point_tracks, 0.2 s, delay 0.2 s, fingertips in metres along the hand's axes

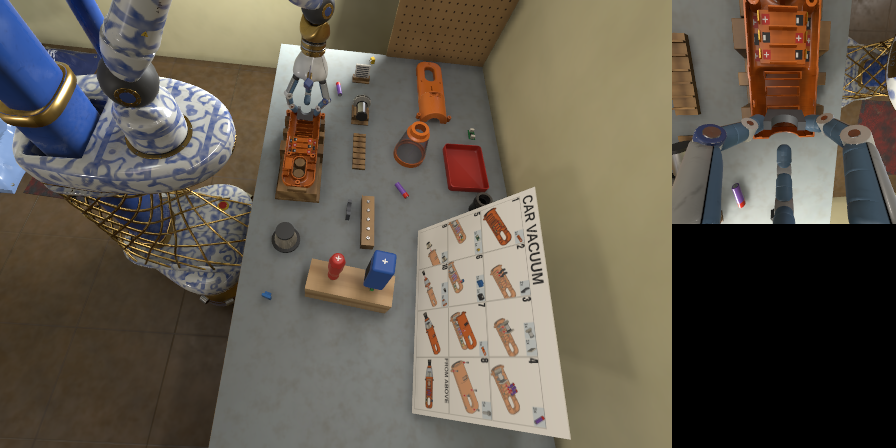R -80 -324 948, -16 61 78, -84 -50 21, 41, tips 0 -31 147, 27 17 147, -19 11 144. Base. Camera 1582, 8 -44 -90
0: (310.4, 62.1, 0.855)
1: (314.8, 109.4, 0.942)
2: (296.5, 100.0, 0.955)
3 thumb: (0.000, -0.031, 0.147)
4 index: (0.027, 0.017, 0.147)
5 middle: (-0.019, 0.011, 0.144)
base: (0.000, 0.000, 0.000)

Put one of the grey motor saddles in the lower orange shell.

0: (310.3, 63.6, 0.856)
1: (312.5, 109.4, 0.945)
2: (298.8, 102.3, 0.954)
3 thumb: (0.000, -0.024, 0.145)
4 index: (0.021, 0.007, 0.144)
